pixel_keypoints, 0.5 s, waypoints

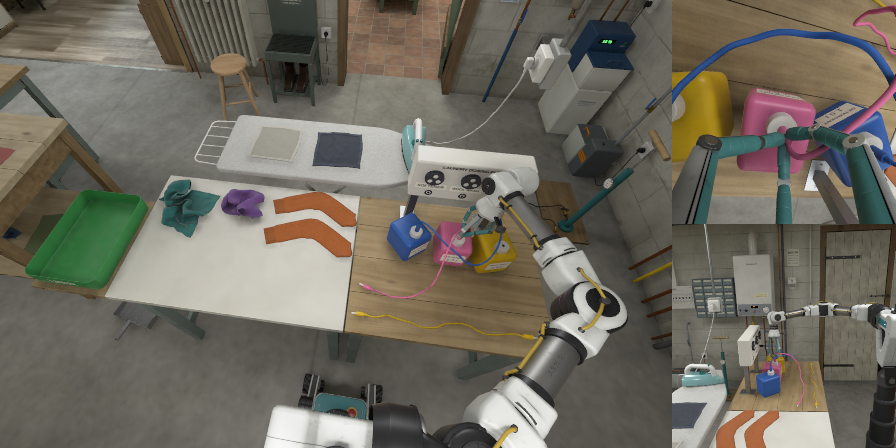R 446 34 1111, -17 51 84, -88 -47 10, 4, tips 0 -5 197, 11 3 199, -8 4 198. Base. Camera 1145, 0 -53 -85

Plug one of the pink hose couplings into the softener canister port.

R645484494628512494625510494t500499500i490498498m507496498 B500500500
